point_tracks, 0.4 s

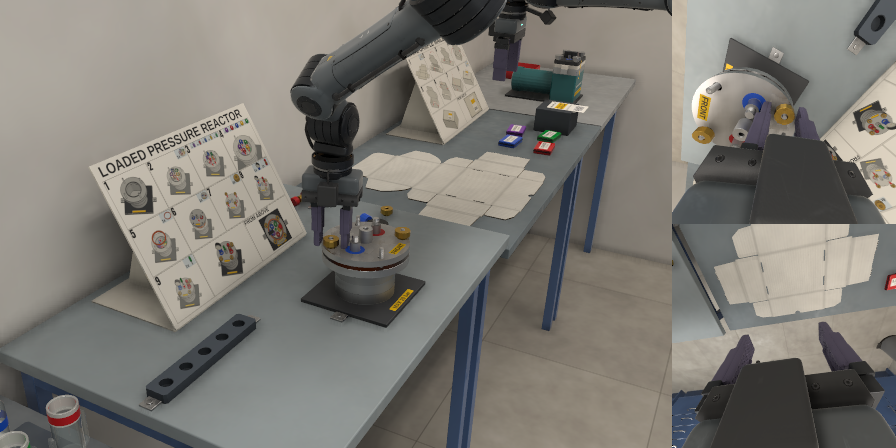R 396 -359 1716, -1 90 43, 46 -38 80, 94. L -7 24 1267, -1 90 43, -98 -10 18, 36. Base. Camera 1510, 1 -90 -43
0: (510.4, 17.0, 1.665)
1: (497.7, 74.8, 1.671)
2: (511.2, 64.6, 1.762)
10: (331.6, 172.0, 1.215)
11: (315.0, 235.2, 1.272)
12: (346.8, 238.6, 1.262)
base: (0.000, 0.000, 0.000)

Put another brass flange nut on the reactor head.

0: (510.3, 17.0, 1.664)
1: (497.5, 74.8, 1.670)
2: (511.1, 64.6, 1.762)
10: (331.4, 164.7, 1.210)
11: (314.6, 228.5, 1.267)
12: (346.6, 231.9, 1.256)
